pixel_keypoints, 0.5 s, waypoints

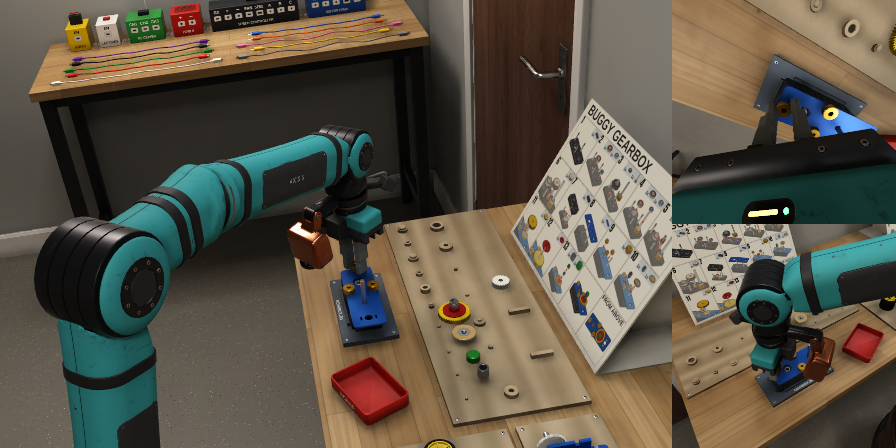R 34 71 1516, 10 84 53, 72 30 -62, 20. Camera 928, -10 -84 -53

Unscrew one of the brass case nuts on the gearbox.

R512472500516545507520570493
